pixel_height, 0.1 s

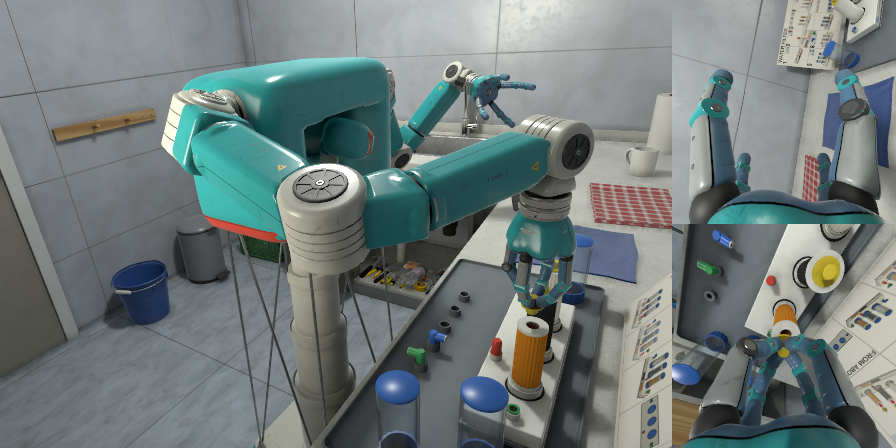R 252 361 524, 1 100 1, 67 0 -75, 9, tips 0 -11 123, 11 0 123, 0 11 123, -12 0 123. L 434 205 1174, 39 23 -89, -87 41 -28, 126, tips 0 73 123, 73 0 123, 0 -73 123, -73 0 123. Base. Camera 566, -3 40 91, 100 7 0

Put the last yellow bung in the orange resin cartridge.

R533299198500500500491t500507496i488500494m500487493r512500494 L507101361 B500500500
